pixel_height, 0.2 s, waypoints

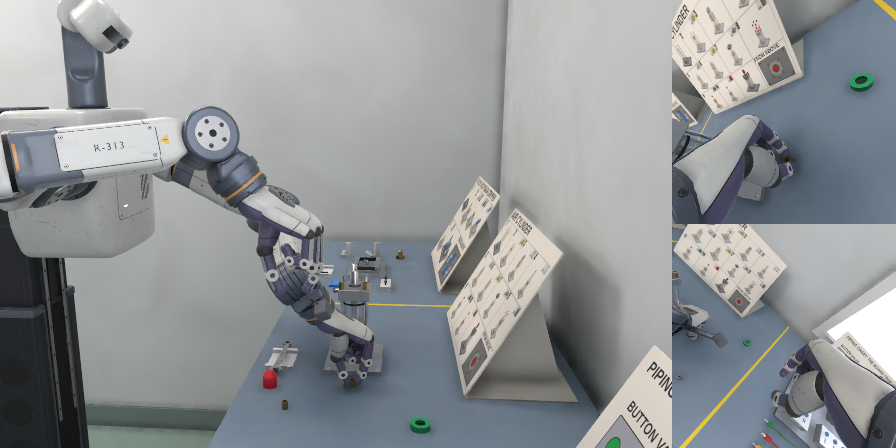R -59 244 784, 0 100 0, 100 0 9, 12, tips 15 28 124, 16 66 126, 7 44 74, -10 40 66, -22 39 60. L 25 498 1027, 0 100 -1, -94 -1 -35, 0, tips 15 -36 124, 16 -56 125, 7 -44 68, -10 -40 60, -21 -39 55. Base. Camera 517, 0 20 98, 100 1 0

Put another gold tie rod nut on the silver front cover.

R293283273500500500501t500500500i500500500m500499500r500500500l500500500 L352372029500500500501t501489497i502511496m500500498r500500498l500500499 B500500500
